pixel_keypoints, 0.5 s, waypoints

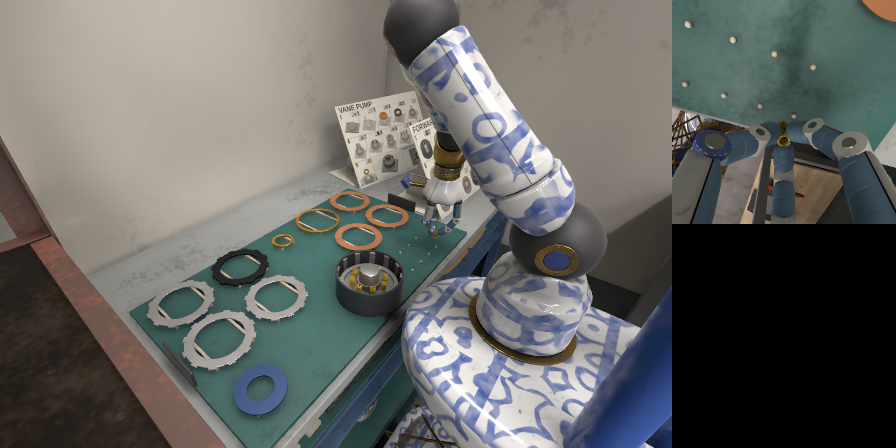R 256 12 863, 0 83 55, 79 -34 51, 8, tips 0 -11 146, 10 5 147, -11 6 146. Base. Camera 562, -1 -84 -54

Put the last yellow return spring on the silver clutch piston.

R545457341537526367543522364t500504498i495497498m505497497 B500500500
